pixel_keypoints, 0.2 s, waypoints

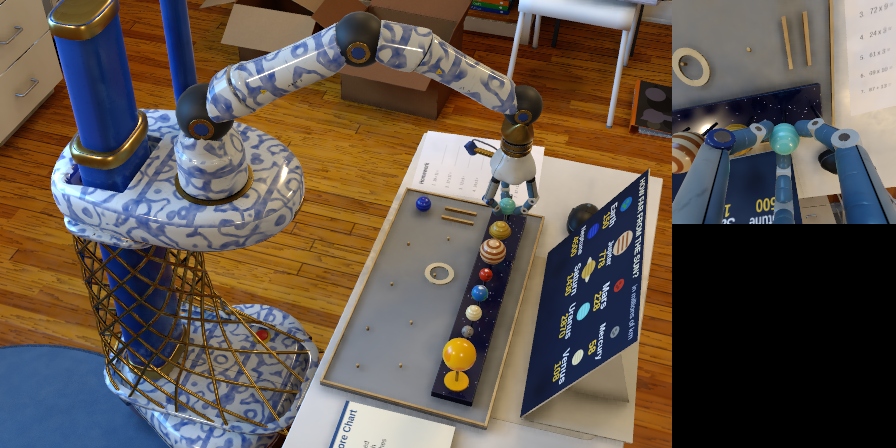R 347 -38 1862, 2 72 70, 87 -36 35, 28, tips 0 -21 147, 19 11 146, -20 11 146. Camera 1378, -3 -72 -69

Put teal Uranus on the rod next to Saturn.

R676407502662478503675470501t500512495i487490494m512493495
